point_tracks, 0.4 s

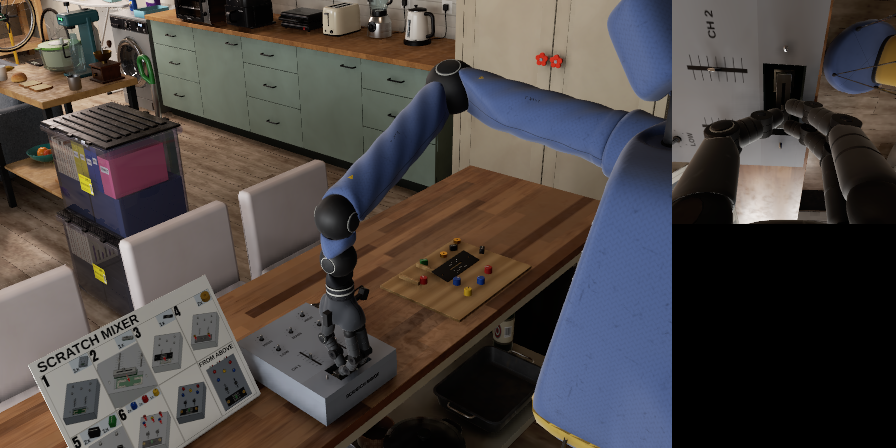R 19 304 1604, 5 89 45, 71 29 -64, 0, tips 0 -12 174, 15 11 176, -15 10 176. Base. Camera 1087, -5 -89 -45
0: (340.8, 315.7, 1.550)
1: (340.3, 359.3, 1.611)
2: (346.8, 363.0, 1.598)
3: (0.000, -0.012, 0.174)
4: (0.015, 0.011, 0.176)
5: (-0.015, 0.010, 0.176)
base: (0.000, 0.000, 0.000)

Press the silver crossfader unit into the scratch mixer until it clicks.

0: (340.8, 311.3, 1.544)
1: (331.5, 350.4, 1.622)
2: (355.9, 364.1, 1.574)
3: (0.000, -0.041, 0.177)
4: (0.015, 0.038, 0.178)
5: (-0.015, 0.039, 0.178)
